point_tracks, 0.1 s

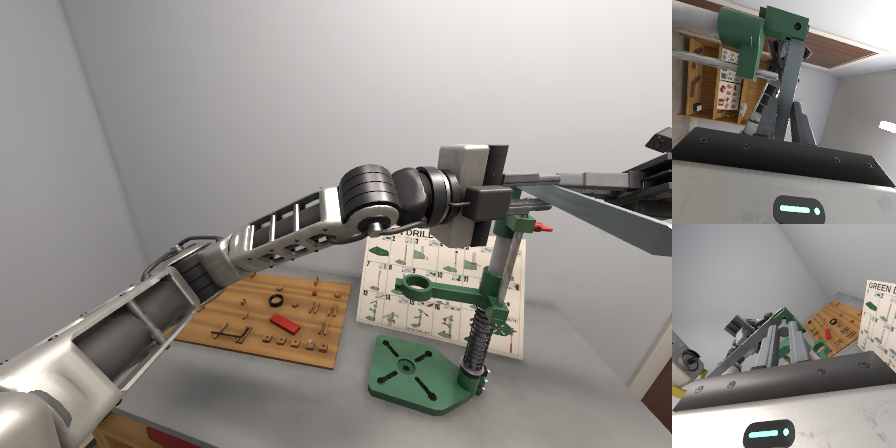R 337 -61 338, -94 -11 31, 29 18 94, 15. L 243 -38 268, 99 -6 9, -2 -94 -34, 19. Base. Head 22 20. Camera 510, 0 -94 -34
0: (670.7, 187.4, 0.300)
1: (566.3, 178.6, 0.321)
2: (551.4, 186.6, 0.354)
10: (442.9, 195.7, 0.257)
11: (543.1, 174.3, 0.261)
12: (533.7, 206.9, 0.275)
base: (0.000, 0.000, 0.000)
head: (0.391, 0.351)

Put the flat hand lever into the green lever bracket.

0: (669.6, 187.2, 0.301)
1: (562.1, 180.2, 0.328)
2: (553.5, 184.9, 0.347)
10: (442.3, 199.8, 0.259)
11: (539.6, 185.9, 0.266)
12: (534.9, 202.6, 0.273)
